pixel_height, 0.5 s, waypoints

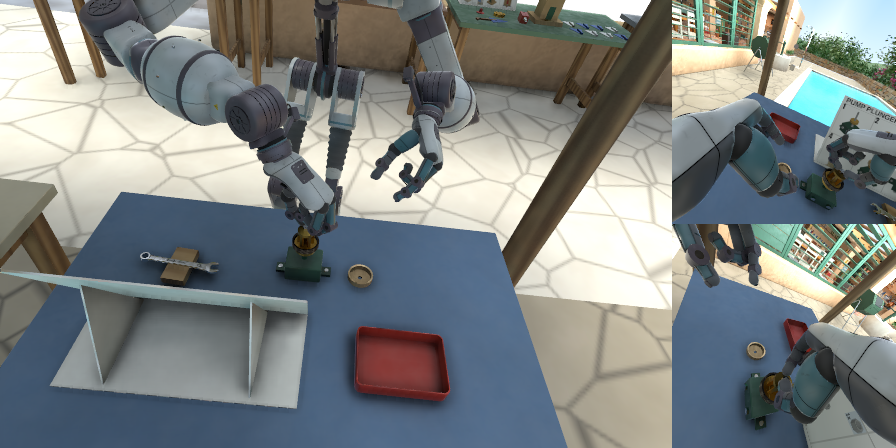R 1 579 576, -2 100 -1, 80 1 -60, 0, tips 25 43 134, 27 71 135, 9 55 79. L 169 513 666, -65 64 -40, -52 1 86, 36, tips 21 -19 153, 21 -97 154, 8 -54 93. Camera 716, 7 69 72, 99 -10 0

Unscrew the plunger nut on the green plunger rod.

R306228137501413500500t500506497i501494497m500500500 L389182204t500500500i500500500m500500500
